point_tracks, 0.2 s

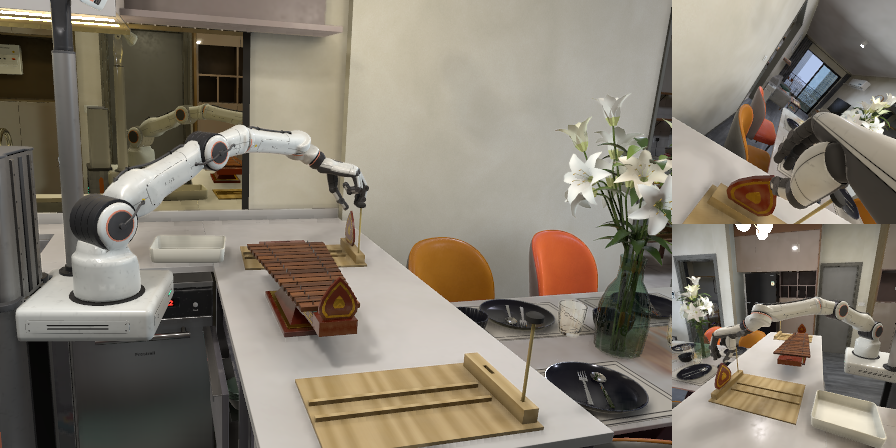R 54 -75 1998, 25 92 30, 94 -31 16, 22, tips 21 45 177, 34 88 178, 9 88 178, -14 57 94, -31 55 84. Base. Camera 589, 5 -97 -24
0: (341.7, 170.2, 1.961)
1: (344.6, 203.8, 1.994)
2: (355.5, 200.2, 2.001)
3: (0.021, 0.045, 0.177)
4: (0.034, 0.088, 0.178)
5: (0.009, 0.088, 0.178)
6: (-0.014, 0.057, 0.094)
7: (-0.031, 0.055, 0.084)
base: (0.000, 0.000, 0.000)

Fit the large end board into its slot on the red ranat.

0: (341.3, 175.5, 1.968)
1: (344.1, 209.0, 2.000)
2: (355.1, 205.4, 2.006)
3: (0.022, 0.045, 0.177)
7: (-0.030, 0.055, 0.084)
